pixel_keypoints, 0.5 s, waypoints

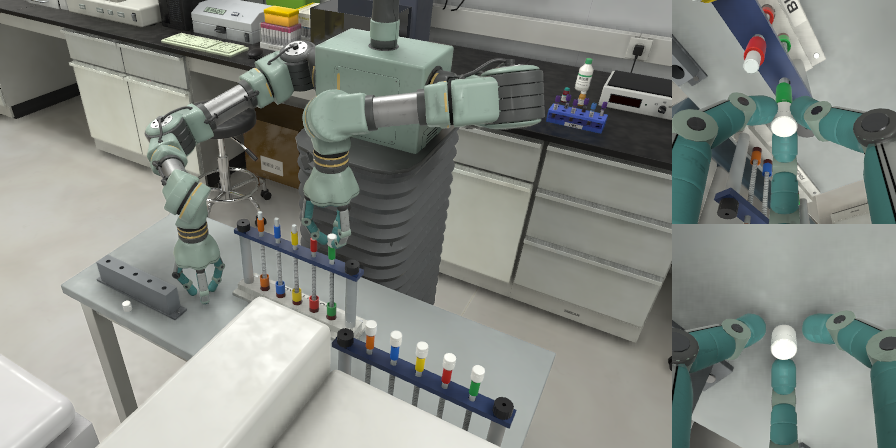R -289 146 1215, -1 82 57, 98 11 -15, 29, tips 0 -22 147, 19 11 146, -19 11 146. L -8 25 1027, 0 82 57, 52 -49 70, 11, tips 0 13 146, 12 -7 146, -12 -6 146. Base. Camera 831, 1 -82 -57

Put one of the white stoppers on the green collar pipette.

R360533500360597499375600501t500508500i494496500m506497500 L494434500500511502489526498t500504500i502499500m497499501 B500500500
